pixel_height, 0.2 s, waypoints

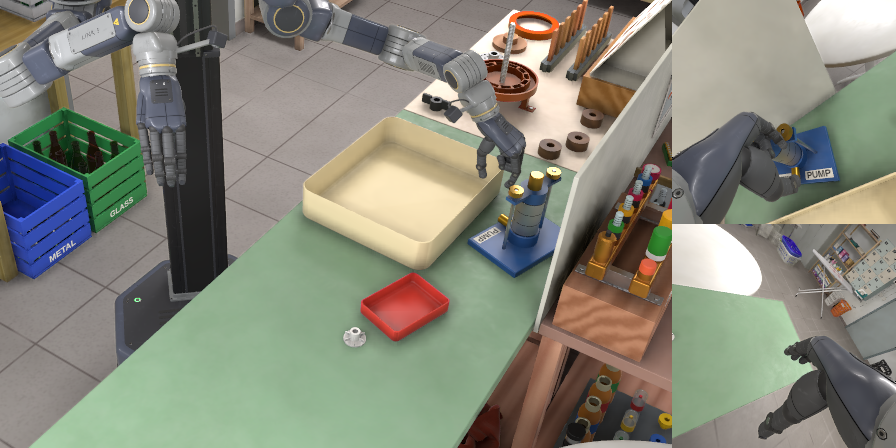R -230 874 1222, 0 100 0, 21 0 -98, 96, tips 15 -12 123, 21 106 124, 4 106 125, -13 107 122, -28 104 102. L 385 1089 1489, 0 100 0, -85 0 53, 27, tips 15 -16 124, 15 -72 125, 6 -44 74, -10 -40 66, -21 -39 59. Base. Camera 1268, 3 64 77, 100 -5 0

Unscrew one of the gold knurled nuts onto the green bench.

R174156395500500500500t500500500 L495179180500500500503t500500500i500494500m500500499l500500500 B500500500
